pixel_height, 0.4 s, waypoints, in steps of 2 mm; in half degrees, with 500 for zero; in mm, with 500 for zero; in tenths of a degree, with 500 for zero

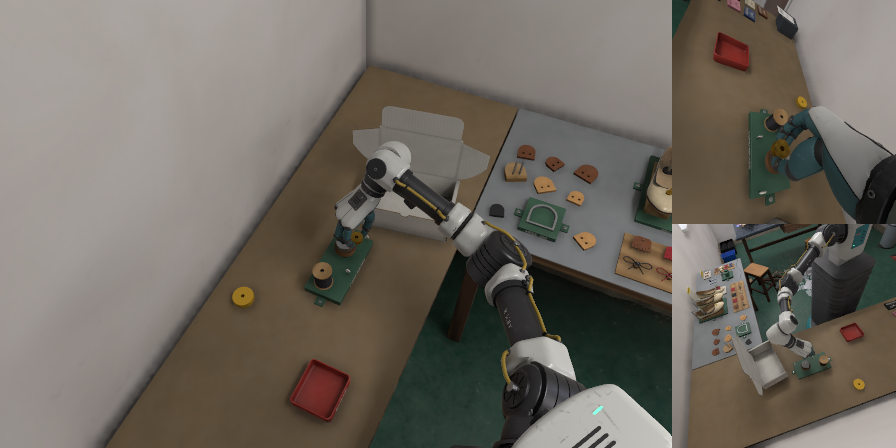R 1 1118 753, 0 100 0, -84 0 -54, 24, tips 15 27 124, 24 66 125, 6 66 125, -10 43 56, -22 42 51. Base. Camera 2051, -3 82 58, 100 4 0

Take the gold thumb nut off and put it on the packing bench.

R376259449499469500485t502515496i498492498m500493498r500500500l500500500 B500500500
